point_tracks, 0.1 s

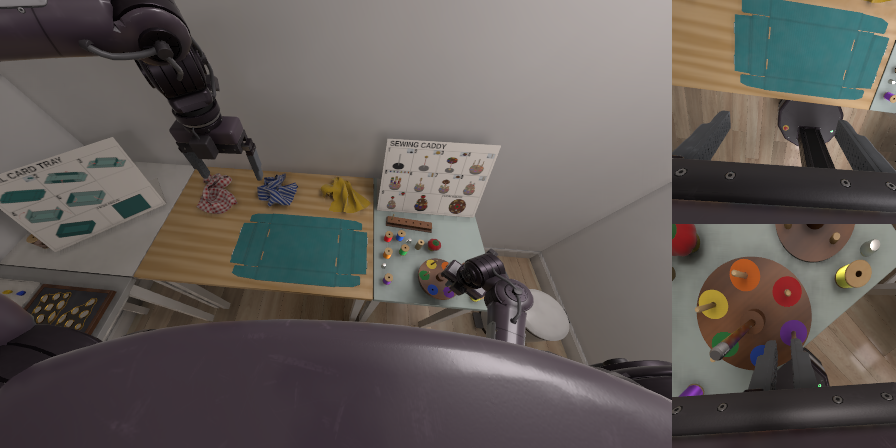R 377 200 727, 10 43 90, 72 59 -37, 14. L -229 -112 491, 0 53 85, 100 4 -2, 110. Base. Camera 822, 0 -52 -85
0: (467.2, 276.6, 0.620)
1: (446.6, 281.2, 0.733)
2: (456.1, 288.3, 0.721)
10: (203.1, 121.9, 0.388)
11: (260.0, 172.7, 0.489)
12: (201.4, 170.7, 0.492)
base: (0.000, 0.000, 0.000)

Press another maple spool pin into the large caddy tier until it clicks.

0: (467.8, 272.4, 0.609)
1: (446.2, 277.0, 0.724)
2: (456.9, 285.0, 0.710)
10: (204.1, 121.2, 0.388)
11: (260.8, 172.2, 0.489)
12: (202.1, 170.1, 0.492)
